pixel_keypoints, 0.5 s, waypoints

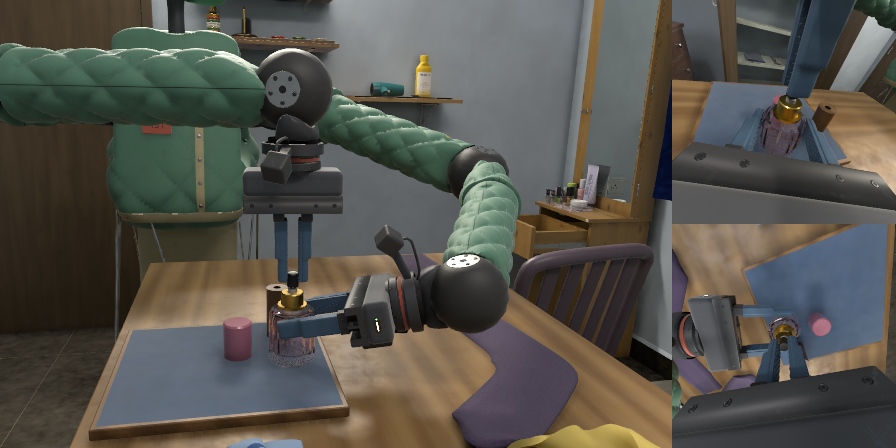R -51 55 650, -2 98 22, -99 1 -11, 13. L -50 114 663, -97 17 19, 15 -21 96, 55. Base. Camera 324, 2 -98 -22

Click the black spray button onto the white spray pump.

R456430503465578502447579504 L555618500464624493452654508 B500500500
